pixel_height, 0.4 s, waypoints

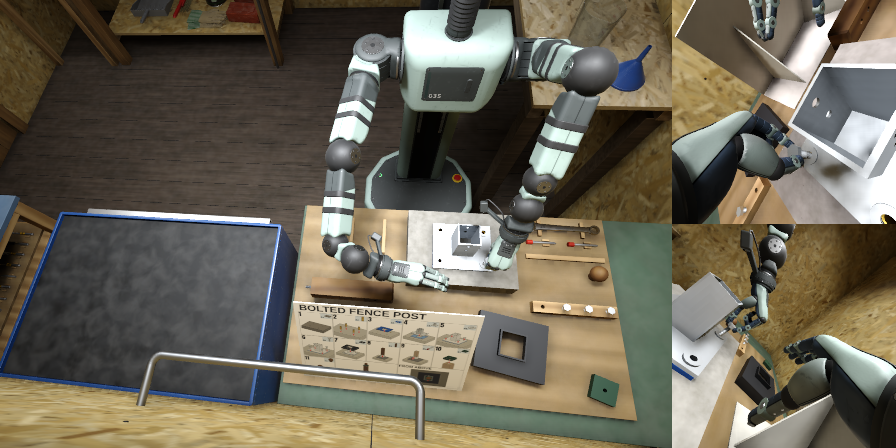R 146 975 244, 59 79 -16, 77 -61 -20, 81, tips 13 -10 103, 18 89 104, 3 90 105, -11 90 102. L 319 1015 301, 3 100 9, 36 -9 93, 6, tips 14 -25 104, 15 -49 106, 6 -38 53, -8 -36 47. Base. Camera 1136, -8 92 39, 100 9 0

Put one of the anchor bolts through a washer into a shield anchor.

R427279161500500500500t500500500 L489260121500500500494t501485496i501515494m500500500r500501501 B500500500
